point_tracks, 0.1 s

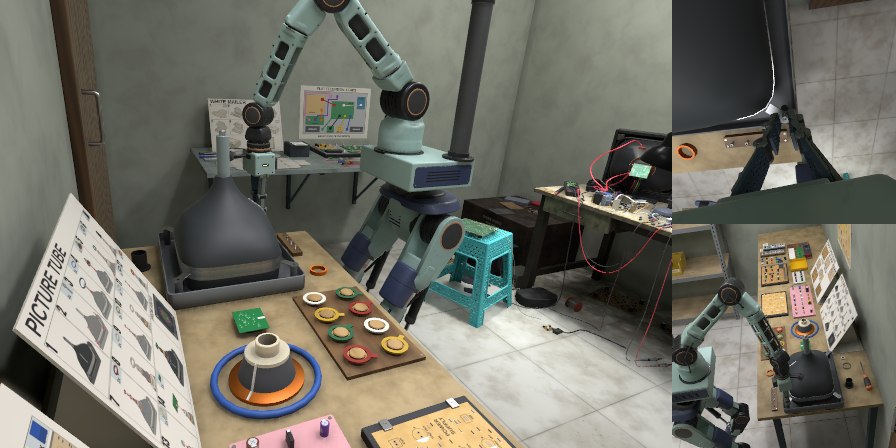R -225 -31 1241, -6 94 34, -54 -32 78, 15. Base. Camera 480, 6 -94 -34
0: (257.6, 171.9, 1.200)
1: (260.1, 214.1, 1.227)
2: (255.3, 210.5, 1.254)
base: (0.000, 0.000, 0.000)

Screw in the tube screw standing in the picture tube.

0: (257.5, 171.8, 1.201)
1: (262.3, 213.4, 1.234)
2: (252.9, 211.0, 1.250)
